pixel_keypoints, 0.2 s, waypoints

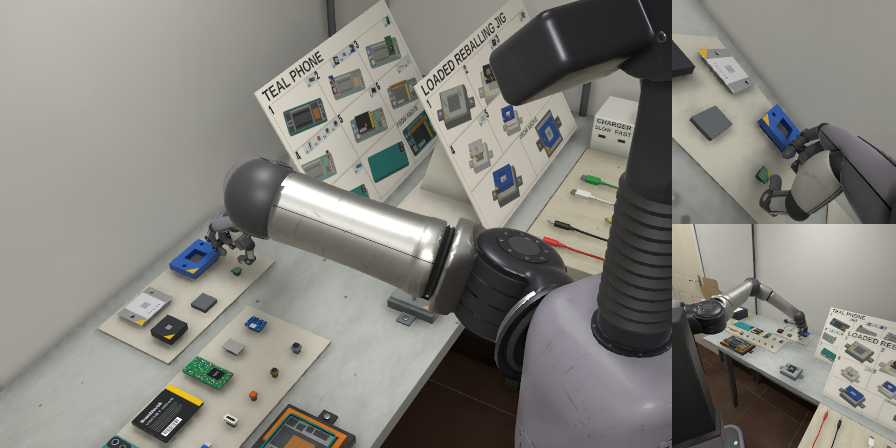R -169 58 1355, 5 79 61, -84 -30 46, 14, tips 14 21 90, 15 58 91, 5 36 62, -8 34 55. Base. Camera 900, -6 -79 -61

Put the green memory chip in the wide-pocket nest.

R388462500407556499389544501t500500500i500500500m500500500r500500499 B500500500
